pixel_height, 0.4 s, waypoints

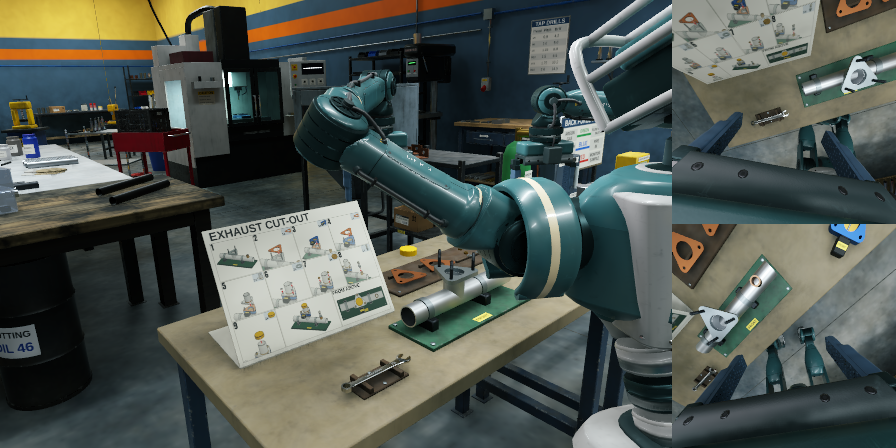R 456 261 1064, 0 100 0, 99 0 12, 110. L 78 218 955, 0 100 0, 99 0 12, 110. Base. Camera 554, -1 28 96, 100 4 0

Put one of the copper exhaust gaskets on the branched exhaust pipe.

R540194293 L377192336 B505494520
